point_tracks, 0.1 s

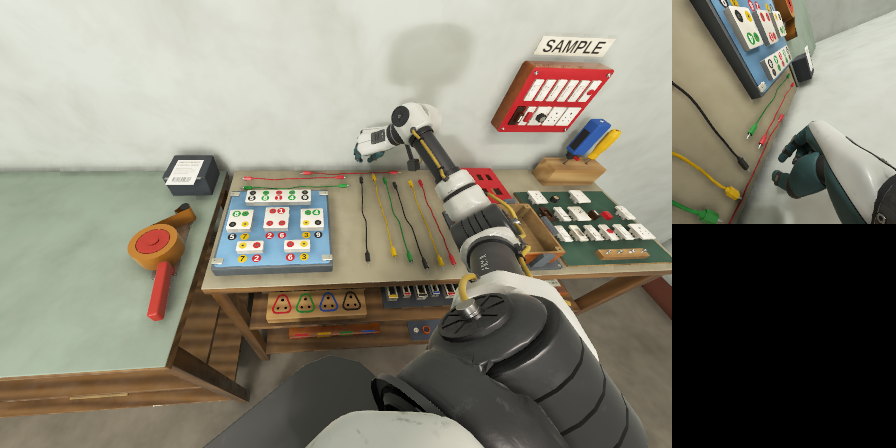R 92 -203 801, -7 15 99, -100 2 -7, 5, tips 15 32 124, 16 61 126, 6 43 75, -10 40 66, -22 39 59. Base. Head -38 46. Camera 578, 5 -64 -77
0: (372.4, 140.6, 0.682)
1: (368.2, 158.5, 0.801)
2: (360.4, 158.4, 0.800)
3: (0.015, 0.032, 0.124)
4: (0.016, 0.061, 0.126)
5: (0.006, 0.043, 0.075)
6: (-0.010, 0.040, 0.066)
7: (-0.022, 0.039, 0.059)
base: (0.000, 0.000, 0.000)
head: (-0.662, 0.806)

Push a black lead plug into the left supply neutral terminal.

0: (369.3, 155.1, 0.708)
1: (366.5, 167.8, 0.828)
2: (359.0, 167.5, 0.827)
7: (-0.021, 0.039, 0.059)
